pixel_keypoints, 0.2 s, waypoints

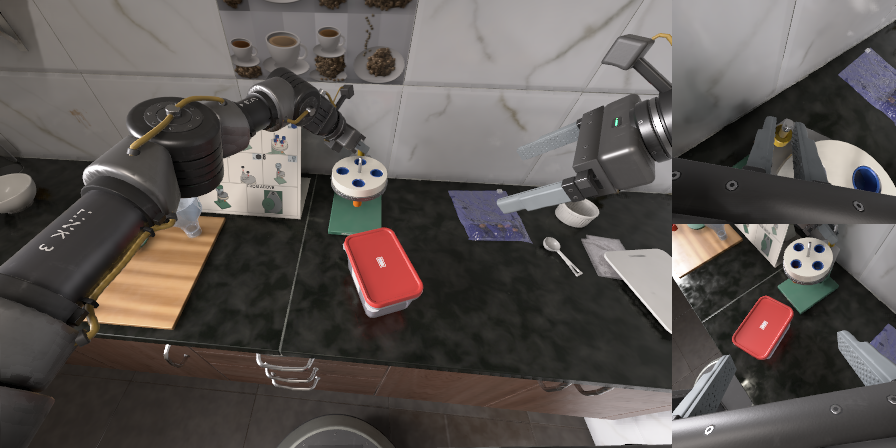R 255 -67 382, -50 21 84, 54 -69 49, 110. L 69 -210 748, 58 14 80, 60 60 -53, 18. Base. Camera 610, 0 -66 -75

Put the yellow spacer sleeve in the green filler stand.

R806365500 L499356501531390495518377506 B500500500
